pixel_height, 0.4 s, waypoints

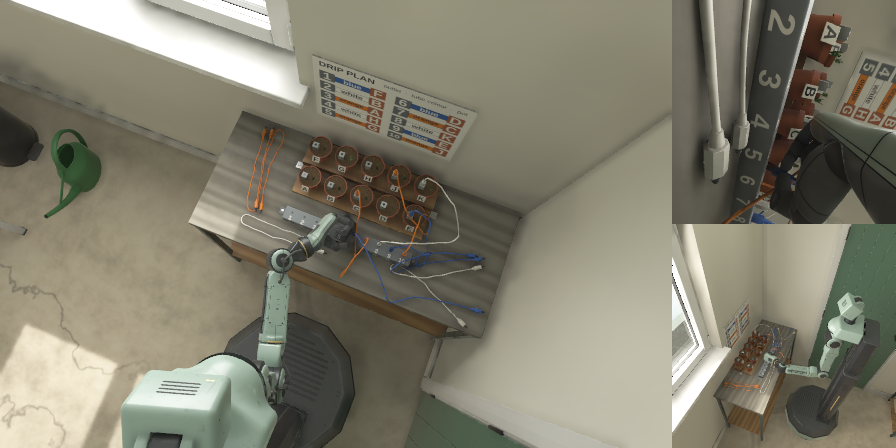R 56 1459 336, 93 36 -11, 15 -10 98, 0, tips 23 41 129, 25 66 131, 8 54 77, -13 51 68. Base. Camera 1519, 0 97 24, 100 0 0

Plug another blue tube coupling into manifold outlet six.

R354233052500500500501t502520489i504481488m500500499r500500499 B500500500
